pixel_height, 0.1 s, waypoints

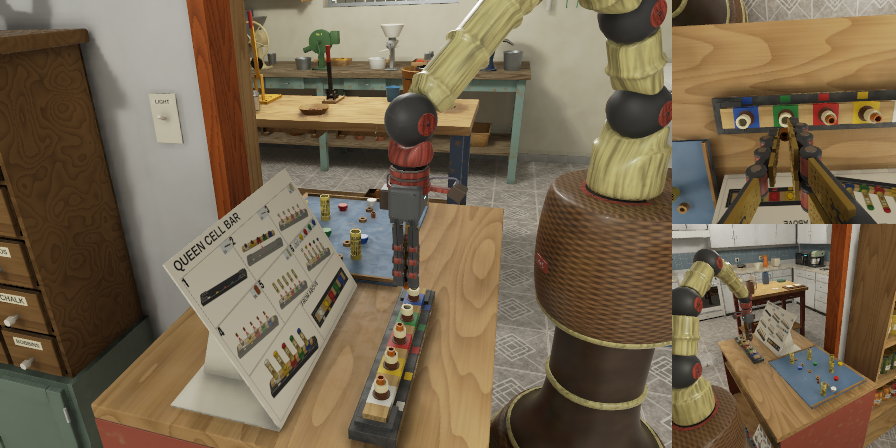R 109 464 792, 0 100 1, -31 1 -95, 10. Base. Camera 595, -2 42 91, 100 4 0

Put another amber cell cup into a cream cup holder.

R407285108499500500498 B500500500
